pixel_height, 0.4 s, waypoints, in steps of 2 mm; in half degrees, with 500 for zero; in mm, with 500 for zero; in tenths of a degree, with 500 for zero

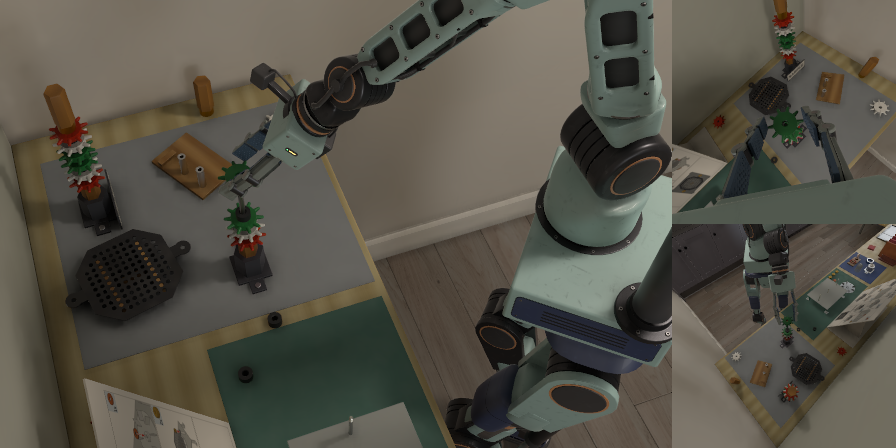R -138 1042 809, -60 79 13, 21 1 98, 61. Base. Camera 2111, 0 83 56, 100 0 0

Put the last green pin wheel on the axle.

R239172531500500500494
